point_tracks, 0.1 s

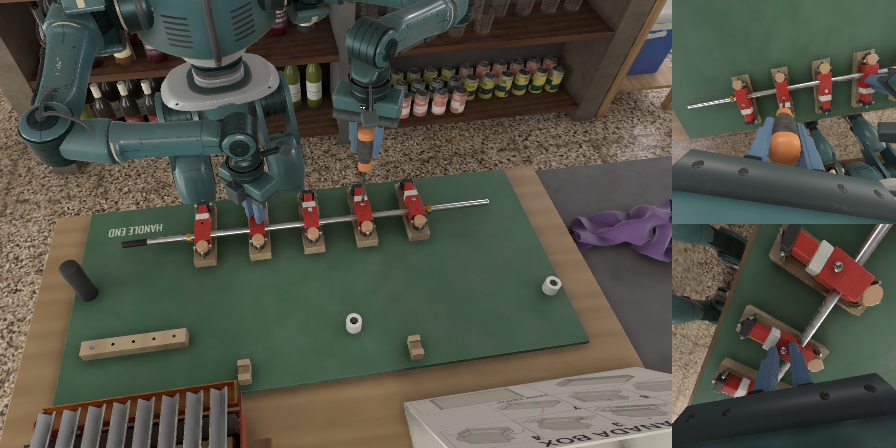R -163 -21 986, 0 62 79, 79 49 -38, 16. L 54 -141 887, 0 62 79, -97 -20 16, 29. Base. Camera 1655, 0 -62 -79
0: (246.0, 171.1, 0.892)
1: (248.1, 208.5, 0.993)
2: (260.9, 216.9, 0.980)
10: (367.9, 91.0, 0.793)
11: (351.6, 143.4, 0.891)
12: (377.8, 148.1, 0.883)
base: (0.000, 0.000, 0.000)

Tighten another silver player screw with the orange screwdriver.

0: (246.0, 171.5, 0.893)
1: (245.9, 212.2, 0.988)
2: (263.2, 213.8, 0.986)
10: (368.5, 91.1, 0.792)
11: (360.0, 146.7, 0.885)
12: (370.4, 144.6, 0.889)
